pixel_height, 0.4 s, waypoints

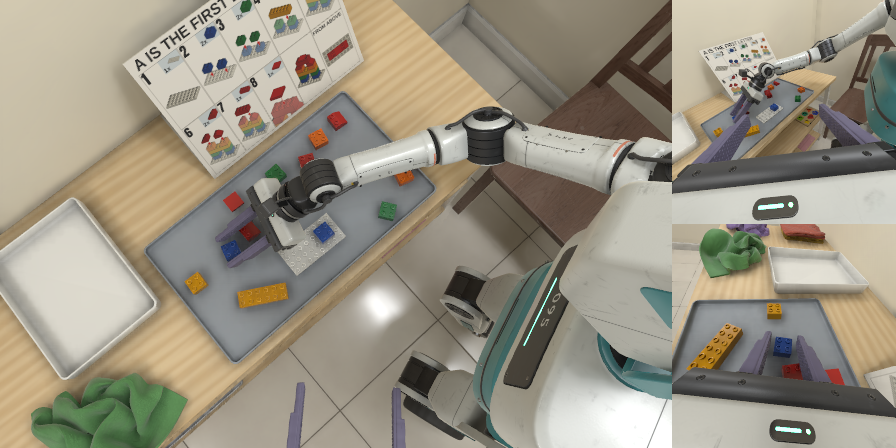R -209 997 182, -71 60 -36, -45 0 89, 46. L 20 786 -73, 6 41 91, 100 -2 -5, 128. Camera 1029, 0 97 23, 100 0 0

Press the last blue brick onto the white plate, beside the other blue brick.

R228249032500500500460
